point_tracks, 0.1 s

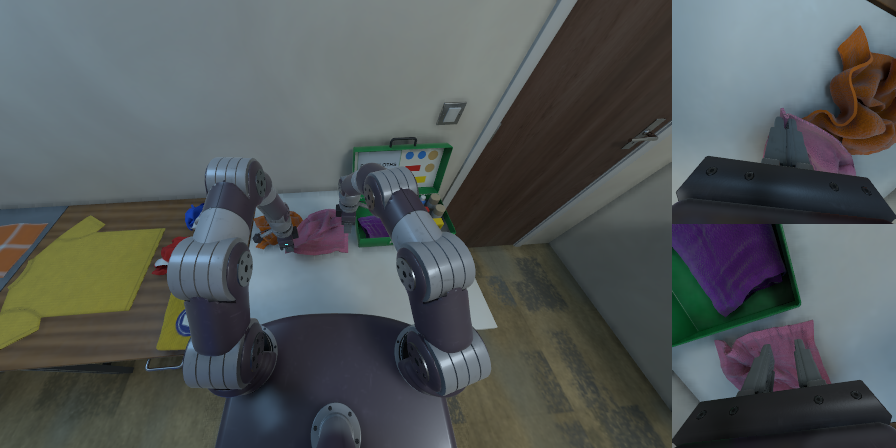R 46 9 886, 0 58 81, -4 81 -58, 30. L -181 92 871, 0 57 82, -26 -79 55, 4. Base. Head 0 54. Camera 834, 0 -58 -81
0: (347.9, 205.7, 0.788)
1: (346.7, 220.2, 0.900)
2: (346.5, 230.6, 0.871)
10: (282.6, 229.9, 0.772)
11: (288.1, 244.1, 0.877)
12: (288.9, 249.5, 0.864)
base: (0.000, 0.000, 0.000)
head: (0.001, 0.950)

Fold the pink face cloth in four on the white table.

0: (347.5, 207.5, 0.790)
1: (346.3, 221.7, 0.902)
2: (346.2, 232.2, 0.873)
10: (282.6, 229.9, 0.772)
11: (288.0, 244.0, 0.878)
12: (289.0, 249.6, 0.863)
head: (-0.001, 0.949)
